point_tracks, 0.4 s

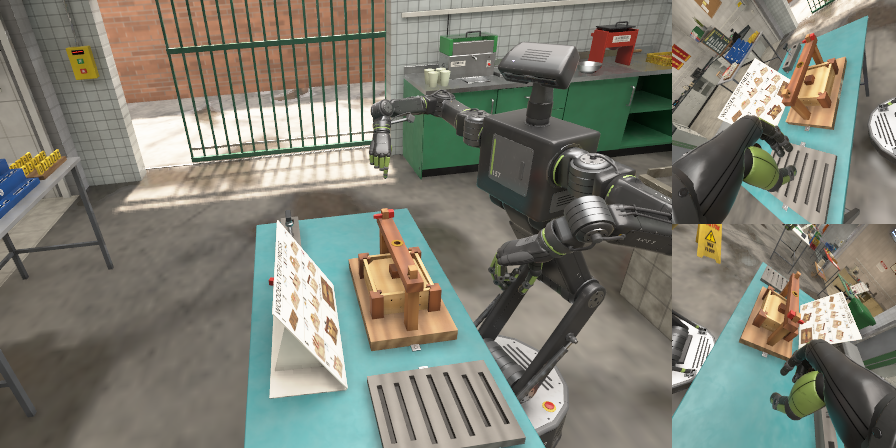R 178 -186 1610, 6 87 50, -13 50 -86, 17, tips 15 24 124, 15 69 125, 6 43 74, -10 40 66, -21 39 60. L 371 127 934, 5 87 49, 79 27 -55, 19, tips 15 -30 125, 24 -64 126, 6 -64 125, -10 -41 66, -22 -39 59. Base. Camera 903, -6 -87 -49
0: (384.3, 139.2, 1.551)
1: (384.7, 169.2, 1.626)
2: (384.3, 173.4, 1.595)
3: (0.015, 0.024, 0.124)
4: (0.015, 0.069, 0.125)
5: (0.006, 0.043, 0.074)
6: (-0.010, 0.040, 0.066)
7: (-0.021, 0.039, 0.060)
10: (522.0, 234.6, 0.875)
11: (522.6, 287.2, 0.923)
12: (503.7, 280.8, 0.944)
13: (0.015, -0.030, 0.125)
14: (0.024, -0.064, 0.126)
15: (0.006, -0.064, 0.125)
16: (-0.010, -0.041, 0.066)
17: (-0.022, -0.039, 0.059)
base: (0.000, 0.000, 0.000)

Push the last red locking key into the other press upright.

0: (384.3, 139.4, 1.549)
1: (384.7, 169.4, 1.624)
2: (384.3, 173.5, 1.593)
7: (-0.022, 0.039, 0.059)
10: (522.1, 235.6, 0.873)
11: (522.8, 288.3, 0.921)
12: (503.8, 281.8, 0.943)
13: (0.015, -0.029, 0.125)
17: (-0.021, -0.039, 0.059)
base: (-0.005, -0.011, 0.074)
